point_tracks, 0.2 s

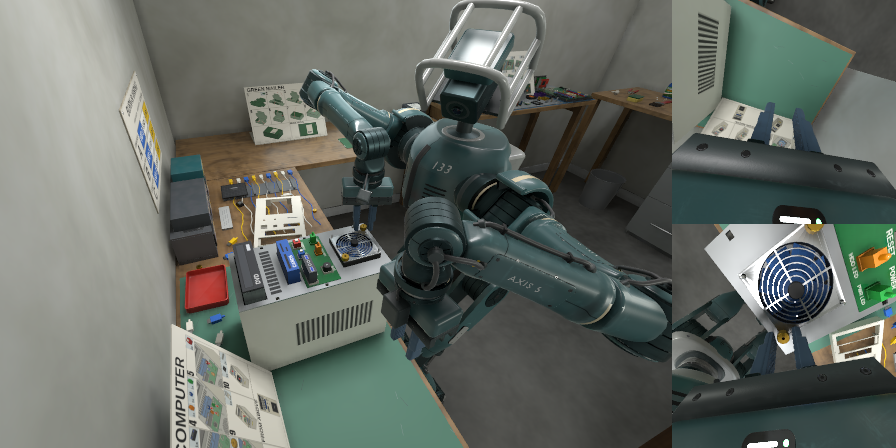R 66 2 802, -3 80 60, -100 1 -6, 23. L 104 174 490, -2 79 61, 49 54 -69, 27. Base. Camera 759, 2 -80 -60
0: (366.5, 180.7, 0.729)
1: (371.0, 223.7, 0.803)
2: (353.5, 223.9, 0.800)
10: (418.5, 285.2, 0.417)
11: (414.9, 352.8, 0.474)
12: (395.1, 328.2, 0.506)
base: (0.000, 0.000, 0.000)

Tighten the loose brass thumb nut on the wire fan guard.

0: (366.6, 181.0, 0.728)
1: (369.6, 221.3, 0.811)
2: (355.3, 226.8, 0.792)
10: (418.8, 285.0, 0.417)
11: (415.1, 352.6, 0.474)
12: (395.3, 328.1, 0.506)
